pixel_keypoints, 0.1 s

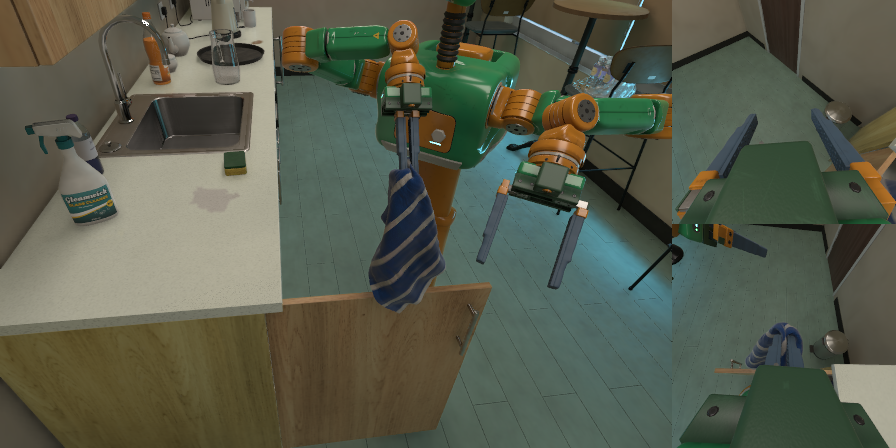R 124 -95 689, 2 100 -9, -100 2 -8, 7. L 240 56 529, -39 91 -16, -89 -32 33, 80. Camera 1572, 3 -78 -63

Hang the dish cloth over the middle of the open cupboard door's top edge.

R568356495581457485568458484 L734479473671581443756625440
